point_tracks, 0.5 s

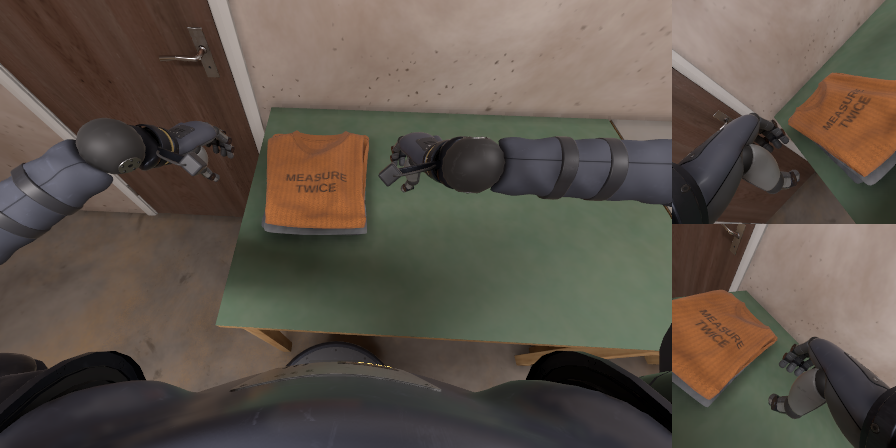R 136 -104 577, -3 34 94, -19 -92 33, 44, tips 15 18 124, 21 76 126, 4 77 125, -12 77 122, -28 79 109. L -245 -127 589, 6 34 94, -32 90 -31, 44, tips 15 -17 125, 21 -76 126, 4 -76 126, -13 -76 121, -28 -79 110. Base. Head 0 60. Camera 1491, 0 -50 -87
0: (418.6, 136.5, 0.464)
1: (404.5, 186.7, 0.566)
2: (396.4, 160.2, 0.587)
3: (0.015, 0.018, 0.124)
4: (0.021, 0.076, 0.126)
5: (0.004, 0.077, 0.125)
6: (-0.012, 0.077, 0.122)
7: (-0.028, 0.079, 0.109)
10: (188.7, 125.0, 0.477)
11: (213.0, 175.7, 0.579)
12: (226.5, 150.8, 0.599)
13: (0.015, -0.017, 0.125)
14: (0.021, -0.076, 0.126)
15: (0.004, -0.076, 0.126)
16: (-0.013, -0.076, 0.121)
17: (-0.028, -0.079, 0.110)
base: (0.000, 0.000, 0.000)
head: (-0.001, 1.051)

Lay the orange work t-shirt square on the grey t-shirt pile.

0: (431.0, 136.6, 0.457)
1: (418.9, 200.2, 0.548)
2: (403.5, 151.8, 0.590)
3: (0.015, -0.013, 0.123)
4: (0.021, 0.105, 0.125)
5: (0.004, 0.106, 0.125)
6: (-0.012, 0.106, 0.122)
7: (-0.027, 0.103, 0.104)
10: (179.0, 125.1, 0.468)
11: (199.4, 188.3, 0.561)
12: (223.8, 142.2, 0.599)
13: (0.015, 0.012, 0.123)
14: (0.021, -0.105, 0.125)
15: (0.004, -0.106, 0.126)
16: (-0.013, -0.106, 0.122)
17: (-0.028, -0.103, 0.102)
